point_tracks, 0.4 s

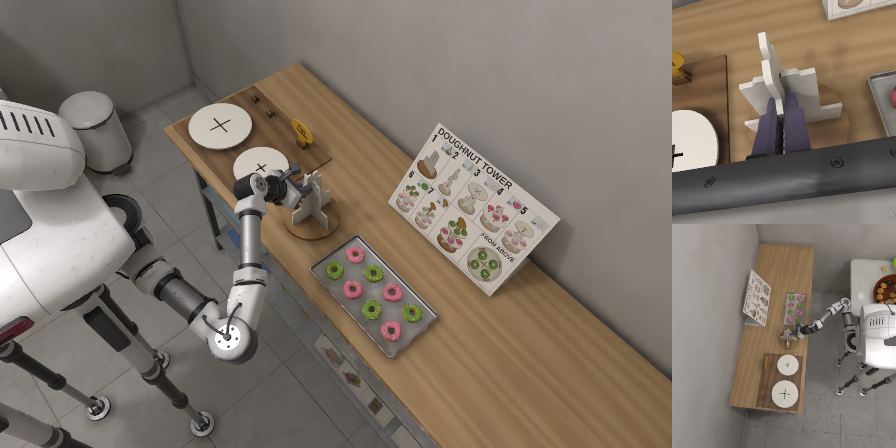R -83 -98 1356, 55 -6 83, 65 66 -38, 4. Base. Camera 1247, 6 -54 -84
0: (277.5, 188.1, 1.256)
1: (302.6, 185.5, 1.361)
2: (308.0, 190.9, 1.352)
base: (0.000, 0.000, 0.000)

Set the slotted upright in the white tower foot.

0: (277.5, 188.5, 1.258)
1: (300.6, 183.9, 1.366)
2: (310.0, 193.3, 1.350)
